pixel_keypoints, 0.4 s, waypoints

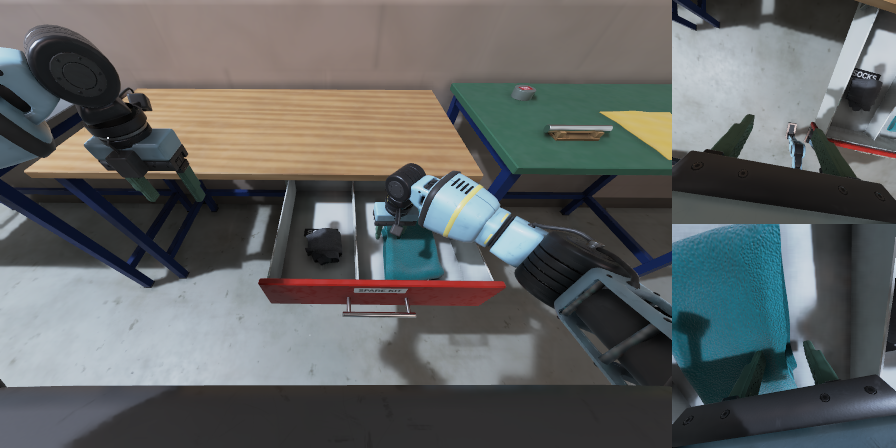R 159 32 681, -1 62 79, -100 1 -1, 53. L -309 -57 429, 0 61 79, 100 0 0, 80. Base. Head 0 52. Camera 1255, 0 -62 -78

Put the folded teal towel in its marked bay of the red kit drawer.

R566468466570509471542509470 L294368500 B500500500
